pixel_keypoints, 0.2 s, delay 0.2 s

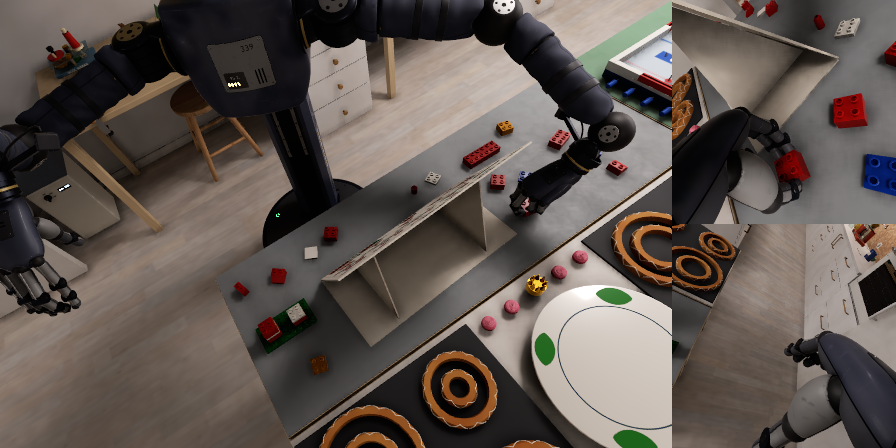R -416 74 598, 17 53 83, 29 78 -56, 96, tips 15 -12 123, 21 106 124, 4 106 125, -13 107 122, -28 104 102. L 445 -44 872, 17 54 83, 94 -33 2, 26, tips 15 -25 124, 24 -66 125, 6 -67 125, -10 -40 61, -21 -39 55. Base. Camera 796, -17 -54 -83

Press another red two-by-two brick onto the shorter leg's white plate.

L706416486698463487685470488t502480495i499510497m500511496r500500497l500499497 B500500500
